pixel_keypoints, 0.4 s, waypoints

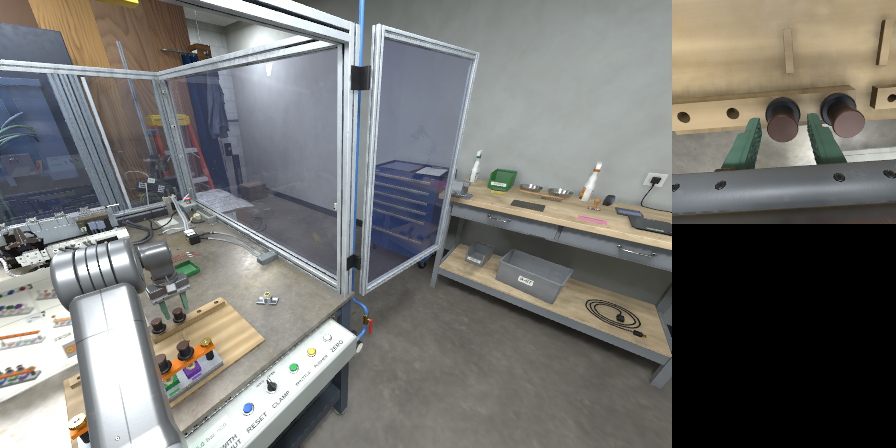R -539 293 853, 0 91 42, -67 31 -68, 46. Base. Camera 707, 0 -91 -42

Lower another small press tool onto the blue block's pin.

R332584501347623489335632510 B500500500
